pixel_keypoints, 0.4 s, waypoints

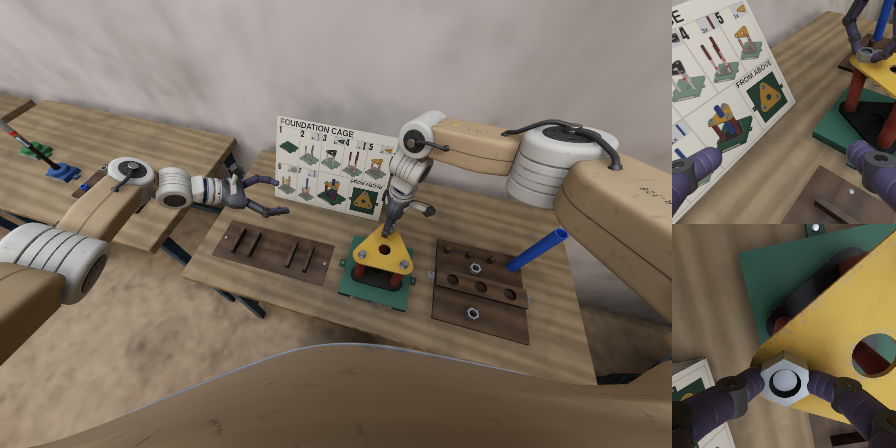R 153 8 709, 0 54 84, -49 73 -47, 23, tips 0 -19 145, 0 20 146. L -153 -75 668, 80 0 59, 37 78 -50, 83, tips 0 50 146, 0 -50 146. Base. Head -5 57. Camera 774, 0 -54 -84

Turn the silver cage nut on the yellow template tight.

R561464499557502487547504512t500528487i500461478 L396452500447477503438439497t500500500i500500500 B500500500 E500499
